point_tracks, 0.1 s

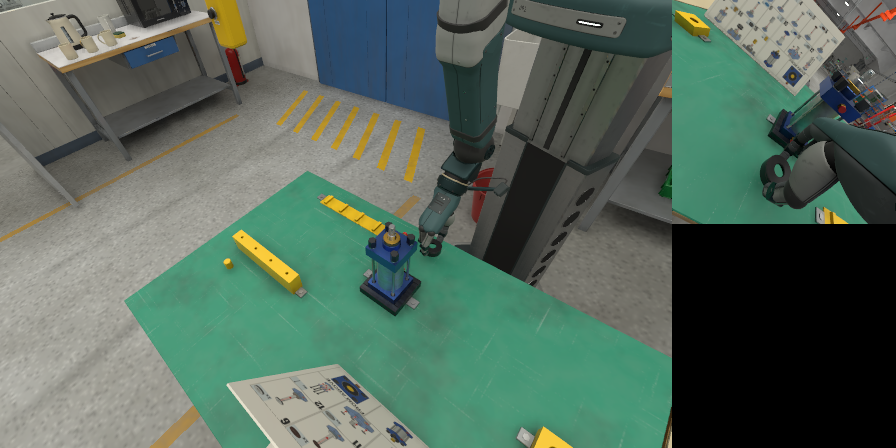R 225 50 742, 11 68 72, -76 52 -38, 22, tips 15 20 124, 15 72 125, 6 43 64. Base. Camera 645, -11 -68 -72
0: (437.7, 207.3, 0.655)
1: (437.1, 239.3, 0.750)
2: (425.4, 249.3, 0.733)
3: (0.015, 0.020, 0.124)
4: (0.015, 0.072, 0.125)
5: (0.006, 0.043, 0.064)
base: (0.000, 0.000, 0.000)

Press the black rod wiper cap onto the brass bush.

0: (440.7, 189.7, 0.620)
1: (437.7, 227.4, 0.712)
2: (429.8, 234.0, 0.702)
3: (0.017, 0.037, 0.120)
4: (0.017, 0.055, 0.122)
5: (0.006, 0.044, 0.063)
